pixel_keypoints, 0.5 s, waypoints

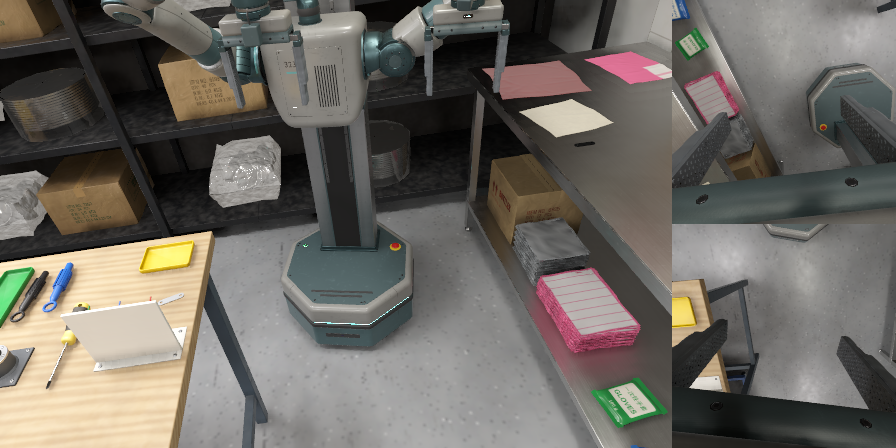R -132 -259 939, 12 77 63, 98 0 -18, 128. L 274 -296 978, 12 77 63, -98 0 18, 128. Base. Camera 736, -12 -77 -63

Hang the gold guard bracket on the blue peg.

R405315563413398569456384494 L627209500590298500660292500
